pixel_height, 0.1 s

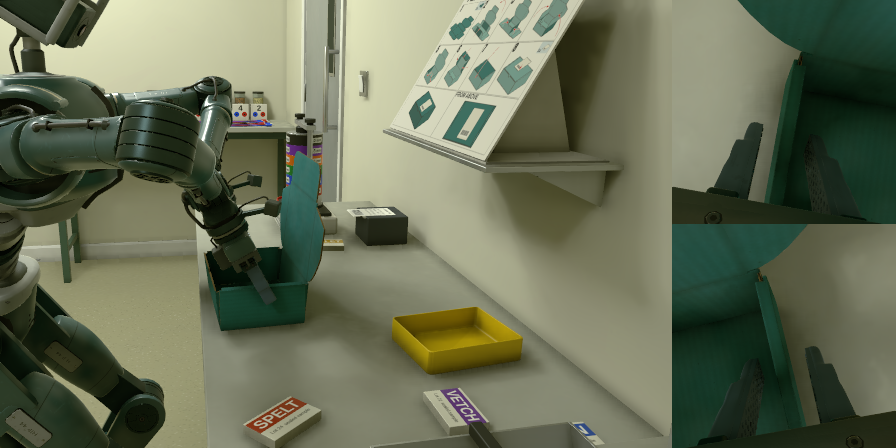R -114 399 1033, 46 89 8, 25 -4 -97, 35. L -170 401 1251, 44 89 13, 25 2 -97, 35. Base. Camera 464, 1 26 97, 100 -2 0

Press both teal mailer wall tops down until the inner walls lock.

R261277091488498515491 L245243088503496519491 B500500500
